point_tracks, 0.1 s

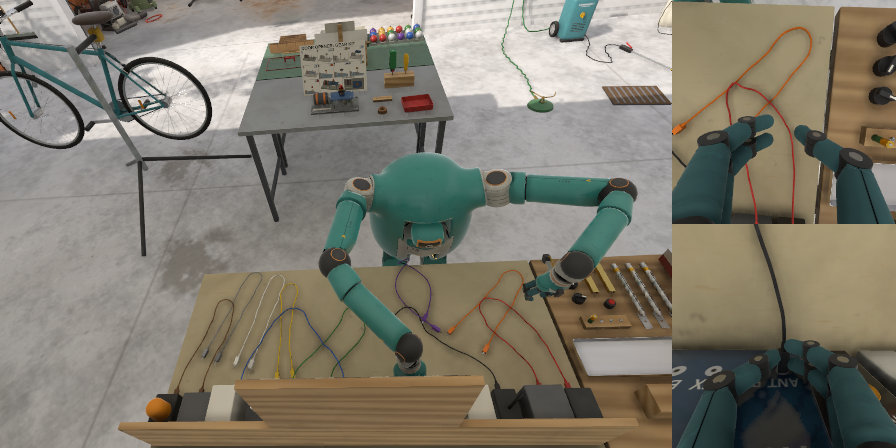R 221 479 1064, 16 71 68, 98 -17 -6, 5, tips 0 -12 144, 12 9 146, -12 11 147. L 631 221 1129, 5 49 87, 100 -2 -4, 22, tips 0 20 145, 12 -19 146, -12 -19 146. Base. Camera 2038, -10 -67 -74
0: (408.6, 366.8, 0.983)
1: (405.4, 385.4, 1.065)
2: (413.8, 384.2, 1.064)
3: (0.000, -0.012, 0.144)
4: (0.012, 0.009, 0.146)
5: (-0.012, 0.011, 0.147)
10: (554.4, 279.9, 1.024)
11: (542.9, 293.3, 1.128)
12: (529.2, 293.5, 1.130)
13: (0.000, 0.020, 0.145)
14: (0.012, -0.019, 0.146)
15: (-0.012, -0.019, 0.146)
base: (0.000, 0.000, 0.000)

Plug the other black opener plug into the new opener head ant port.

0: (408.6, 368.4, 0.981)
1: (406.4, 387.3, 1.062)
2: (413.2, 386.4, 1.060)
3: (0.000, 0.007, 0.135)
4: (0.012, -0.006, 0.139)
5: (-0.012, -0.006, 0.139)
10: (554.7, 280.6, 1.023)
11: (543.1, 293.9, 1.127)
12: (529.4, 294.1, 1.129)
14: (0.012, -0.020, 0.147)
